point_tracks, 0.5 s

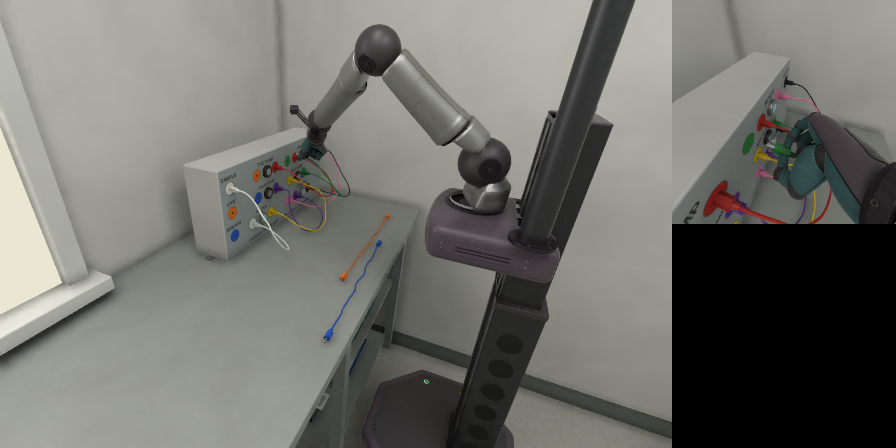R -124 -235 1256, -53 64 56, 40 -39 83, 1, tips 19 36 105, 18 59 107, 6 45 62, -10 43 56, -22 42 50. Base. Camera 1455, 4 -89 -45
0: (317.5, 133.1, 1.189)
1: (299.8, 159.5, 1.247)
2: (302.6, 158.1, 1.265)
3: (0.019, 0.036, 0.105)
4: (0.018, 0.059, 0.107)
5: (0.006, 0.045, 0.062)
6: (-0.010, 0.043, 0.056)
7: (-0.022, 0.042, 0.050)
base: (0.000, 0.000, 0.000)

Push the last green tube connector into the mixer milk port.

0: (310.5, 143.1, 1.217)
1: (293.9, 168.0, 1.280)
2: (296.8, 166.6, 1.296)
3: (0.019, 0.051, 0.096)
4: (0.021, 0.043, 0.098)
5: (0.006, 0.046, 0.060)
6: (-0.010, 0.044, 0.054)
7: (-0.022, 0.043, 0.049)
